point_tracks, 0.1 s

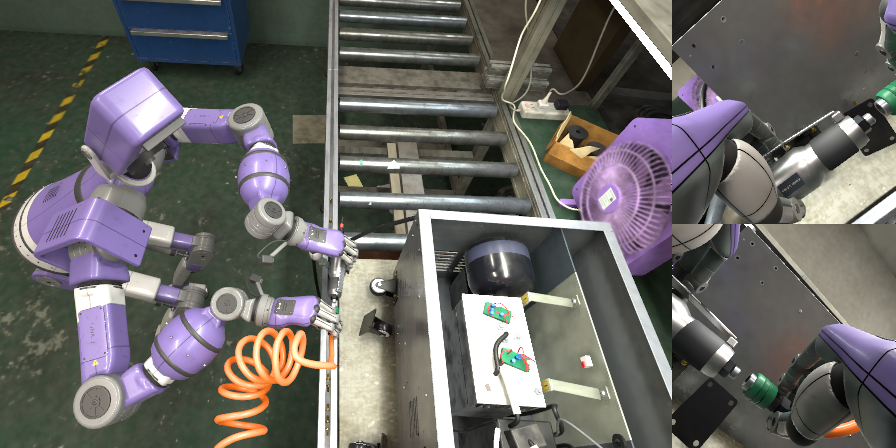R -8 219 831, 70 55 46, 70 -39 -59, 12, tips 15 32 124, 20 58 125, 4 59 126, -13 57 122. L 5 97 924, 29 53 80, -95 7 30, 35, tips 15 -22 124, 21 -71 125, 4 -71 125, -13 -72 122. Camera 1689, 5 -55 -83
0: (289.9, 298.7, 0.776)
1: (326.4, 325.5, 0.841)
2: (336.5, 322.0, 0.822)
3: (0.015, 0.032, 0.124)
4: (0.020, 0.058, 0.125)
5: (0.004, 0.059, 0.126)
6: (-0.013, 0.057, 0.122)
10: (321.2, 238.6, 0.828)
11: (326.4, 263.6, 0.932)
12: (347.9, 262.8, 0.915)
13: (0.015, -0.022, 0.124)
14: (0.021, -0.071, 0.125)
15: (0.004, -0.071, 0.125)
16: (-0.013, -0.072, 0.122)

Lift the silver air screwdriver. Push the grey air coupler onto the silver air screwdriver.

0: (289.7, 296.6, 0.778)
1: (328.1, 322.8, 0.839)
2: (334.5, 320.5, 0.827)
3: (0.017, 0.051, 0.118)
4: (0.020, 0.048, 0.122)
5: (0.004, 0.053, 0.123)
6: (-0.013, 0.054, 0.122)
10: (320.8, 237.8, 0.826)
11: (329.1, 262.9, 0.928)
12: (344.7, 262.3, 0.916)
13: (0.016, -0.058, 0.110)
14: (0.020, -0.049, 0.119)
15: (0.004, -0.060, 0.122)
16: (-0.012, -0.066, 0.121)
